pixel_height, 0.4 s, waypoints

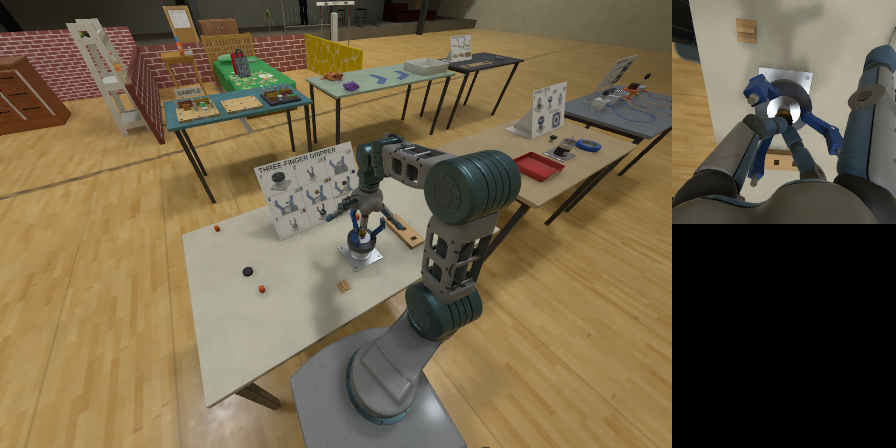R 93 559 524, 0 100 0, 16 0 99, 0, tips 0 -7 158, 121 0 141, 0 9 158, -120 0 141. Base. Head -24 47. Camera 721, 0 73 69, 100 0 0

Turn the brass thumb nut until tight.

R362224162500391500500t500501500i500500499m500496498r500500499 B500500500
